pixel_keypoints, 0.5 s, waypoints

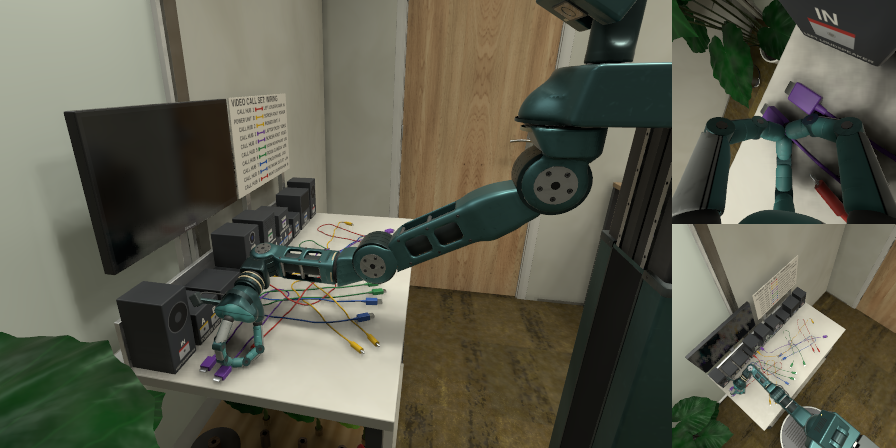R -215 286 754, -16 96 -23, 24 27 93, 3, tips 0 -8 134, 10 6 136, -9 5 136. Base. Camera 535, -1 -94 -35

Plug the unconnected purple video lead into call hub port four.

R405619498390710501395709494t500506497i490494493m509495493 B500500500
